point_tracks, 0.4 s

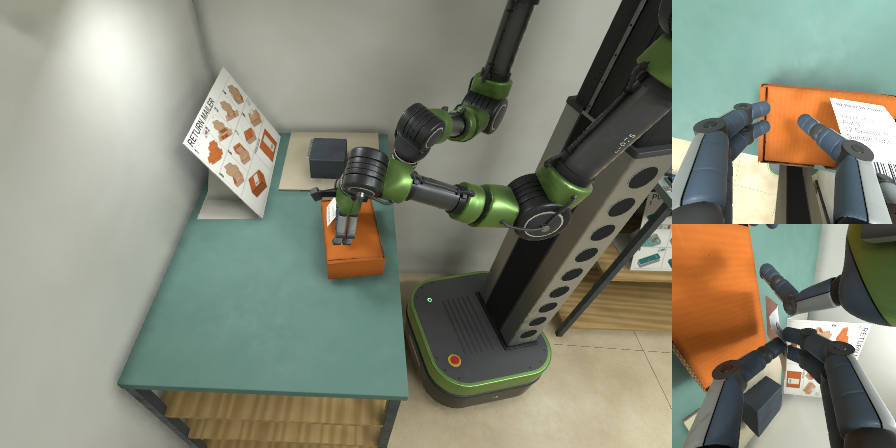R 37 -77 921, -80 39 45, -60 -47 -65, 0, tips 0 -6 144, 12 6 145, -12 5 146. L 9 20 887, -17 72 67, -9 -69 72, 30, tips 0 24 145, 12 -23 147, -12 -22 146. Base. Camera 1646, -2 -69 -73
0: (393.1, 168.6, 0.867)
1: (352.5, 193.3, 0.927)
2: (347.9, 189.0, 0.914)
3: (0.000, -0.006, 0.144)
4: (0.012, 0.006, 0.145)
5: (-0.012, 0.005, 0.146)
10: (348.8, 191.5, 0.807)
11: (337.7, 224.0, 0.905)
12: (339.8, 238.9, 0.869)
13: (0.000, 0.024, 0.145)
14: (0.012, -0.023, 0.147)
15: (-0.012, -0.022, 0.146)
base: (0.000, 0.000, 0.000)

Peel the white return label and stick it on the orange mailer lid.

0: (393.4, 171.4, 0.863)
1: (352.7, 194.4, 0.927)
2: (347.9, 189.8, 0.915)
3: (0.000, 0.000, 0.141)
4: (0.012, -0.001, 0.142)
5: (-0.012, -0.002, 0.143)
10: (348.7, 191.7, 0.806)
11: (337.7, 224.0, 0.905)
12: (339.7, 239.2, 0.869)
13: (0.000, 0.025, 0.146)
15: (-0.012, -0.023, 0.146)
